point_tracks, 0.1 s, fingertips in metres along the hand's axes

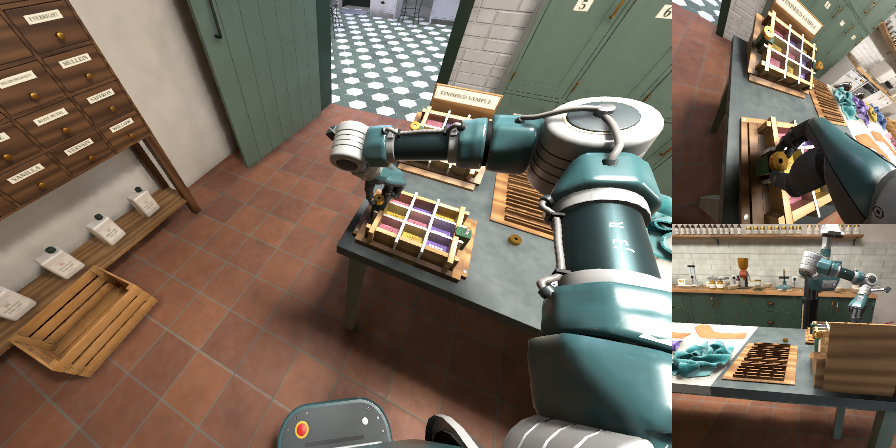R 114 -68 649, 2 64 77, 87 -39 30, 26, tips 16 25 125, 24 67 126, 6 66 125, -10 43 56, -22 42 51. Base. Camera 556, 0 -63 -78
0: (385.0, 158.6, 0.557)
1: (371.3, 200.1, 0.642)
2: (385.7, 193.8, 0.656)
3 thumb: (0.016, 0.025, 0.125)
4 index: (0.024, 0.067, 0.126)
5 middle: (0.006, 0.066, 0.125)
6 ring: (-0.010, 0.043, 0.056)
7 little: (-0.022, 0.042, 0.051)
base: (0.000, 0.000, 0.000)

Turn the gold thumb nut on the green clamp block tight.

0: (385.3, 158.1, 0.556)
1: (372.6, 202.7, 0.635)
2: (384.3, 190.5, 0.663)
3 thumb: (0.015, 0.019, 0.125)
4 index: (0.023, 0.074, 0.126)
5 middle: (0.006, 0.073, 0.125)
6 ring: (-0.010, 0.042, 0.059)
7 little: (-0.021, 0.040, 0.054)
base: (0.000, 0.000, 0.001)
